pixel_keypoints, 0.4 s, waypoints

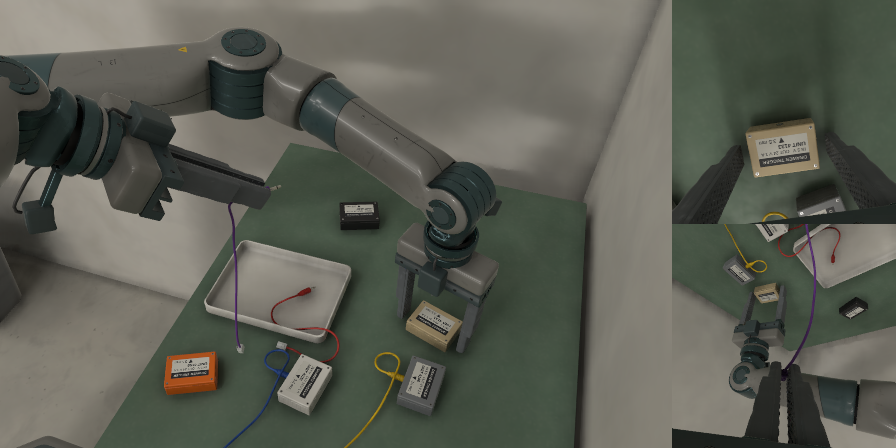R -90 -35 642, 69 21 69, -44 -63 64, 8. L 147 152 894, 0 71 71, 80 42 -42, 92. Camera 758, 0 -71 -70

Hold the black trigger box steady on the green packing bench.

R317402499419459503413442495 L601509472624622474559568475
